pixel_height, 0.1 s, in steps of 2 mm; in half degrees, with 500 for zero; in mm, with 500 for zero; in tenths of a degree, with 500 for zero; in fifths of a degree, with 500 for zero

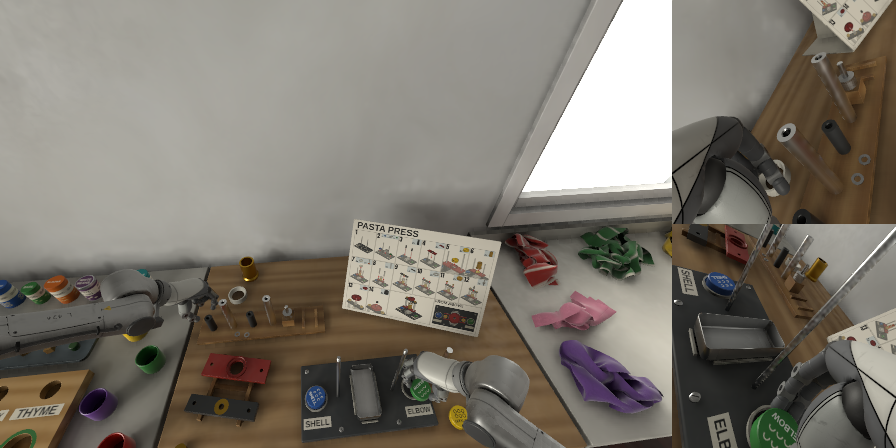R 211 761 251, 0 100 0, -74 0 67, 40, tips 14 21 134, 26 77 136, 7 78 135, -12 46 60. L -373 713 432, 0 100 0, -63 0 -78, 19, tips 15 -26 134, 17 -75 135, 7 -47 80, -11 -44 72. Base. Head -6 41. Camera 1618, 0 66 75, 100 0 0

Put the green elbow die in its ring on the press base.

R415382425500494500485t502522495i498490498m500490497r500500500 L204311453500500500501t500500500i500500500m500500500r500500500 B500500500
